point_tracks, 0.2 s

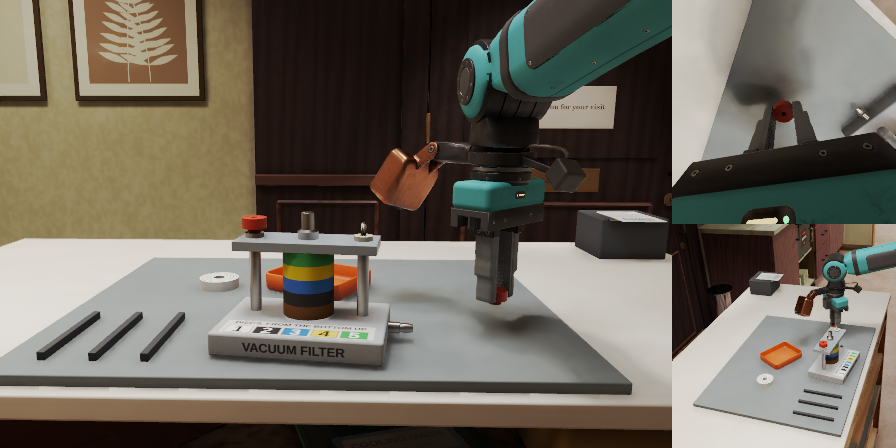R 178 71 613, 0 99 17, -75 11 -65, 24. Base. Camera 231, 0 -99 -17
0: (499.7, 179.6, 0.592)
1: (504.9, 283.3, 0.627)
2: (482.8, 290.6, 0.598)
base: (0.000, 0.000, 0.000)

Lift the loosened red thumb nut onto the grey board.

0: (501.2, 199.2, 0.596)
1: (501.5, 303.4, 0.623)
2: (490.1, 306.7, 0.611)
